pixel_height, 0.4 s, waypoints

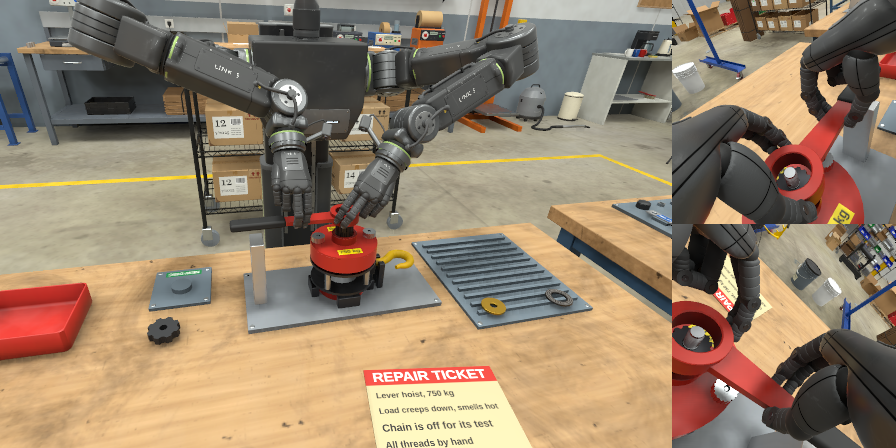R -51 329 610, -1 100 -1, 24 0 -97, 17, tips 12 25 104, 20 54 105, 5 54 105, -8 35 48, -18 34 44. L 33 328 632, -45 88 13, 27 0 96, 48, tips 13 -8 105, 20 -69 105, 6 -68 105, -8 -34 51, -17 -34 46. Base. Camera 508, 2 49 87, 100 -4 0

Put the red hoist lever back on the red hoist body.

R299222168500500500485t503522492i498489496m500491496r500500501l500500500 L345218168500500500485t501478497i499511499m500512498r500500498l500500498 B500500500
